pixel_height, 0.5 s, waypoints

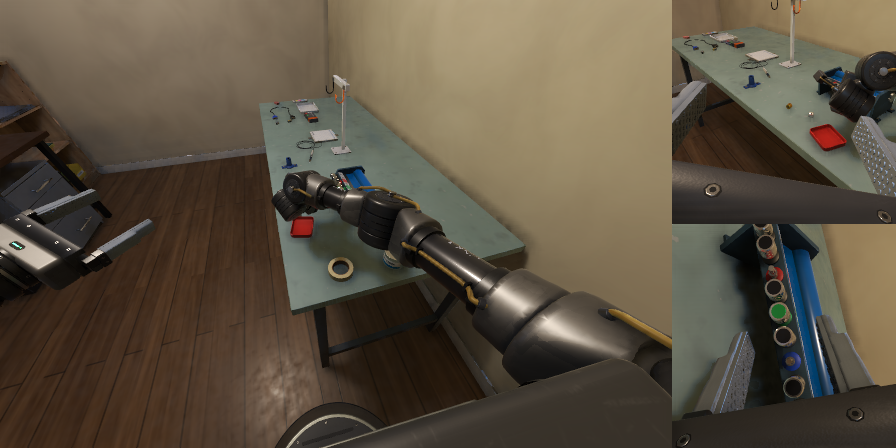R -19 461 642, 53 33 78, 41 -91 11, 48. L -366 247 282, 38 7 92, 89 23 -38, 110. Camera 567, 0 70 72, 100 0 0

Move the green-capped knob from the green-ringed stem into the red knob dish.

R338187082499499500500 L116211320
